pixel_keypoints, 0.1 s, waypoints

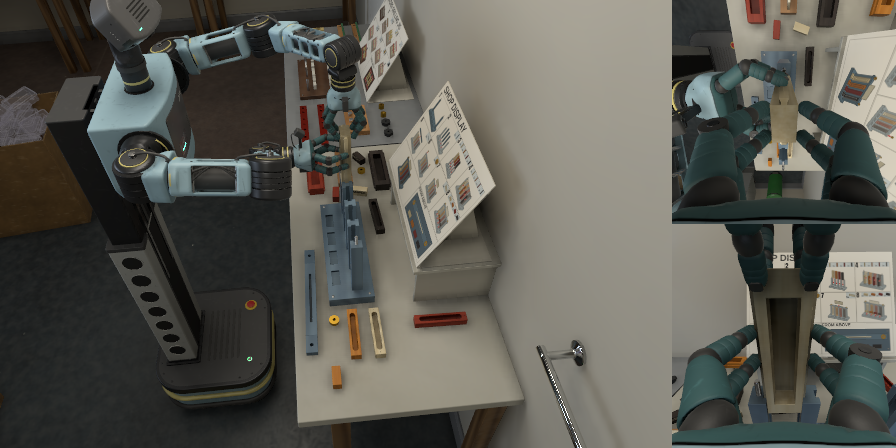R 18 -194 1392, 100 -9 3, 8 73 -68, 51, tips 19 -34 130, 19 34 131, -19 34 131, -19 -34 131. L 23 -245 1338, 4 68 73, 100 -9 3, 27, tips 19 22 130, 19 -21 130, -19 -21 130, -19 22 130. Base. Camera 1180, -4 -68 -73

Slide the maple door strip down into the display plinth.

R462398500505383496507402504t500506499i500489497m500489497r500511498 L506300500512359500503361500t500478492i500533484m500533484r500466483 B500500500
